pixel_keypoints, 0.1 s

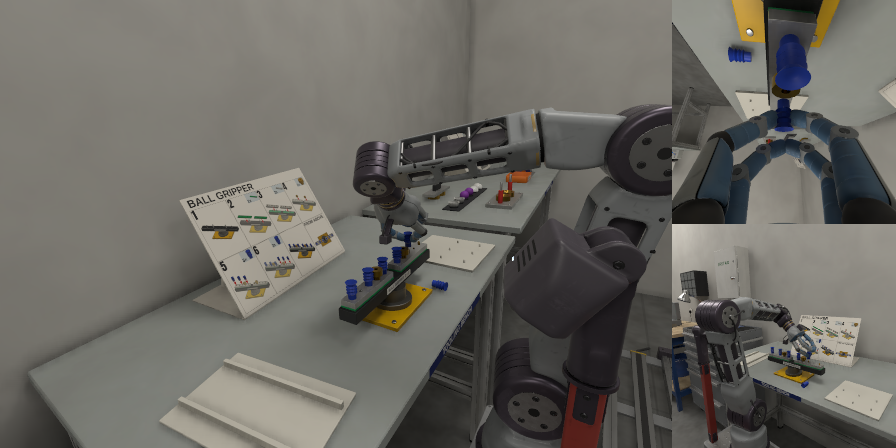R 172 15 825, 41 44 80, -87 -8 49, 10, tips 18 -13 145, 18 13 146, -18 6 143, -18 -4 142. Base. Camera 424, -8 -95 -30

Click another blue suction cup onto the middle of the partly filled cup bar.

R559473500576511503568509497t500525486i502462476m500472481r500528481 B500500500
